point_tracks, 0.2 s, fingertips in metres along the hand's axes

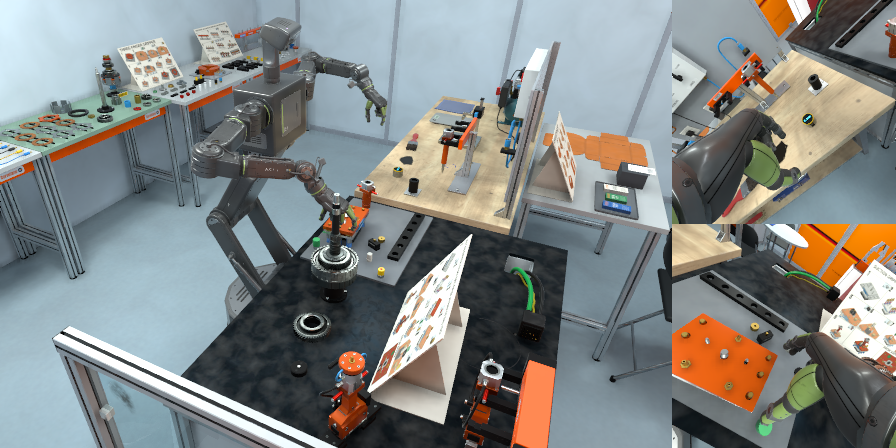R 5 -7 1616, 1 73 68, 93 24 -27, 96, tips 15 -12 123, 24 106 124, 6 106 126, -10 40 66, -21 39 60. L 178 -463 2161, -3 84 54, -84 -31 44, 34, tips 15 -13 124, 15 -80 125, 6 -43 74, -10 -40 66, -21 -39 60. Base. Camera 1834, 3 -84 -54
0: (336.3, 193.2, 1.534)
1: (320.7, 216.8, 1.631)
2: (352.8, 224.9, 1.600)
3 thumb: (0.015, -0.012, 0.123)
4 index: (0.024, 0.106, 0.124)
5 middle: (0.006, 0.106, 0.126)
6 ring: (-0.010, 0.040, 0.066)
7 little: (-0.021, 0.039, 0.060)
10: (376.5, 93.9, 2.097)
11: (369.3, 118.9, 2.173)
12: (379.7, 121.5, 2.149)
13 thumb: (0.015, -0.013, 0.124)
14 index: (0.015, -0.080, 0.125)
15 middle: (0.006, -0.043, 0.074)
16 ring: (-0.010, -0.040, 0.066)
17 little: (-0.021, -0.039, 0.060)
base: (0.000, 0.000, 0.000)

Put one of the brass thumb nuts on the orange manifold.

0: (334.9, 193.6, 1.526)
1: (319.7, 218.1, 1.621)
2: (350.9, 225.8, 1.591)
3 thumb: (0.015, -0.002, 0.124)
4 index: (0.024, 0.096, 0.125)
5 middle: (0.006, 0.099, 0.125)
10: (376.4, 93.9, 2.097)
11: (369.2, 118.9, 2.173)
12: (379.7, 121.5, 2.149)
13 thumb: (0.016, -0.013, 0.124)
14 index: (0.016, -0.080, 0.125)
15 middle: (0.006, -0.044, 0.075)
17 little: (-0.021, -0.039, 0.059)
